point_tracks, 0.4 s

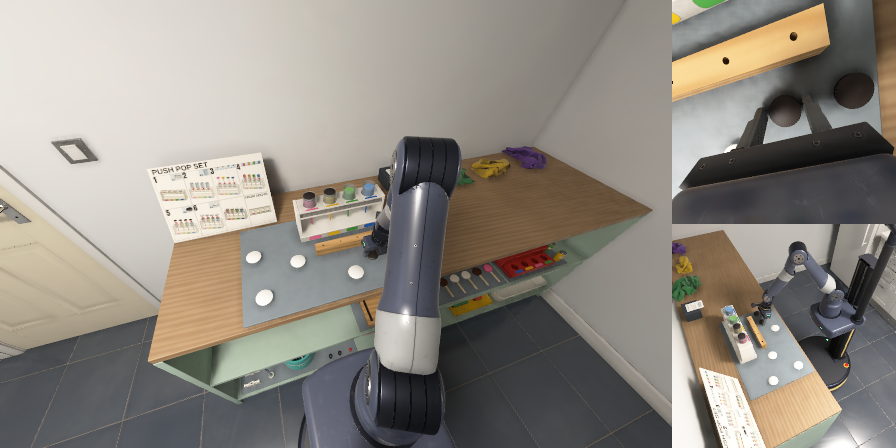R 142 108 896, -8 49 87, 95 -21 21, 52. Base. Head -17 46. Camera 744, 0 -70 -72
0: (379.4, 237.4, 0.792)
1: (363.2, 253.3, 0.888)
2: (380.3, 248.8, 0.903)
base: (0.000, 0.000, 0.000)
head: (-0.289, 0.797)

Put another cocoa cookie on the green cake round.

0: (379.4, 237.4, 0.791)
1: (364.5, 252.9, 0.889)
2: (379.0, 249.2, 0.902)
